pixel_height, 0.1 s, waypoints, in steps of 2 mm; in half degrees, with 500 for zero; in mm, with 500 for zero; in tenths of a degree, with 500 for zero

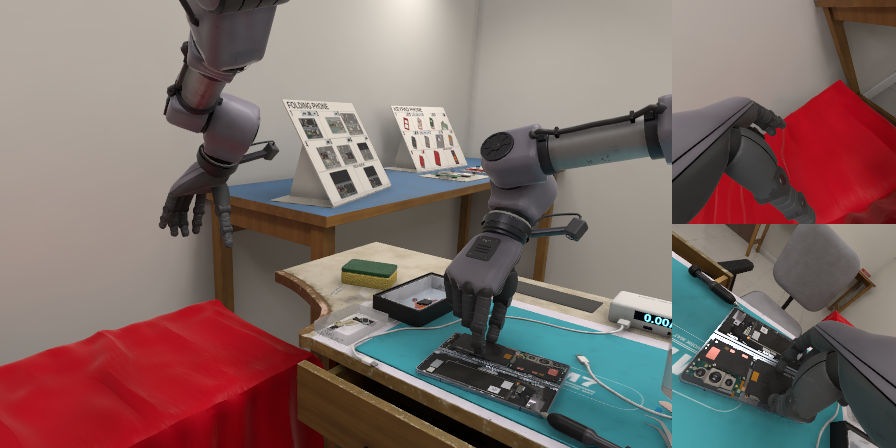R 203 291 579, 0 100 0, -72 0 -69, 17, tips 14 26 124, 23 71 126, 5 45 63, -12 43 56, -28 40 51. L -221 213 806, 0 100 0, 74 0 -67, 96, tips 15 12 123, 26 -105 124, 5 -106 125, -16 -106 122, -40 -102 103. Base. Camera 1077, 0 23 97, 100 -2 0

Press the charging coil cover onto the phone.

R483342390500500500485t501510498i500491498m500500500r500499501l500499501 L207234432 B500500500
